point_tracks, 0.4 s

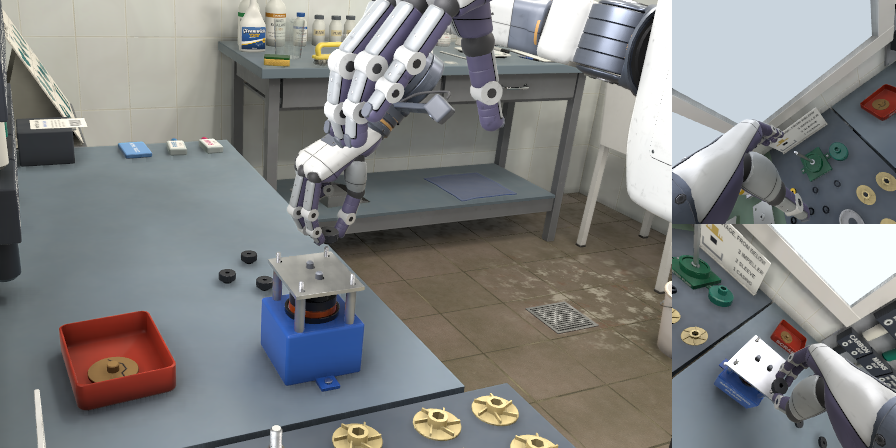R -9 7 896, -6 92 38, -87 14 -47, 16, tips 14 32 124, 23 65 125, 6 62 124, -10 43 56, -22 42 50. L 57 -72 485, -6 92 38, 92 -10 39, 96, tips 15 12 123, 21 -106 124, 4 -106 125, -13 -107 122, -28 -104 102. Base. Camera 505, 6 -92 -38
0: (333.4, 136.3, 0.850)
1: (340.4, 227.0, 0.904)
2: (315.2, 231.0, 0.887)
3: (0.014, 0.032, 0.124)
4: (0.023, 0.065, 0.125)
5: (0.006, 0.062, 0.124)
6: (-0.010, 0.043, 0.056)
7: (-0.022, 0.042, 0.050)
10: (439.6, -74.3, 0.440)
11: (489.7, 113.4, 0.508)
12: (340.5, 120.1, 0.463)
13: (0.015, 0.012, 0.123)
14: (0.021, -0.106, 0.124)
15: (0.004, -0.106, 0.125)
16: (-0.013, -0.107, 0.122)
17: (-0.028, -0.104, 0.102)
base: (0.000, 0.000, 0.000)

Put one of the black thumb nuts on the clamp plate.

0: (331.8, 143.2, 0.855)
1: (333.8, 233.8, 0.906)
2: (319.0, 236.3, 0.896)
3: (0.017, 0.052, 0.117)
4: (0.021, 0.052, 0.121)
5: (0.006, 0.055, 0.122)
6: (-0.011, 0.042, 0.056)
7: (-0.021, 0.041, 0.051)
10: (439.6, -74.1, 0.439)
11: (489.7, 113.7, 0.507)
12: (340.5, 120.4, 0.463)
